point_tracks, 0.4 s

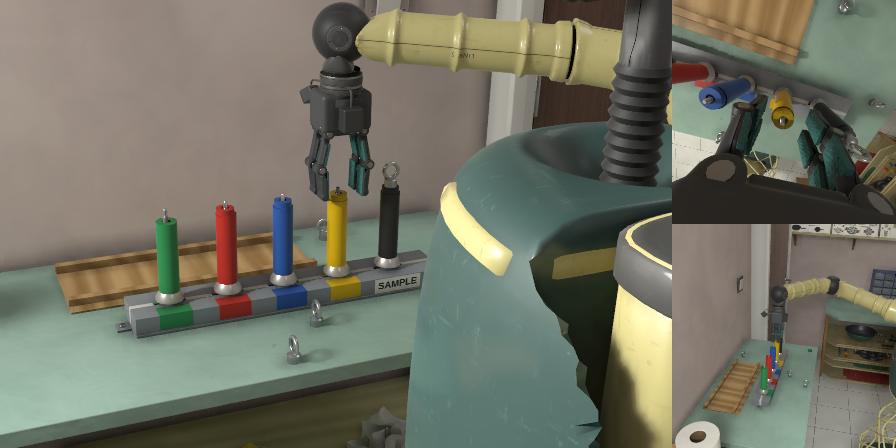R 5 -63 1526, -2 93 38, 92 -14 38, 52. Base. Camera 709, 2 -92 -38
0: (339.6, 106.1, 1.481)
1: (316.4, 184.9, 1.512)
2: (359.5, 179.1, 1.540)
base: (0.000, 0.000, 0.000)

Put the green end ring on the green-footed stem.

0: (339.3, 97.1, 1.475)
1: (316.1, 176.4, 1.507)
2: (359.3, 170.7, 1.534)
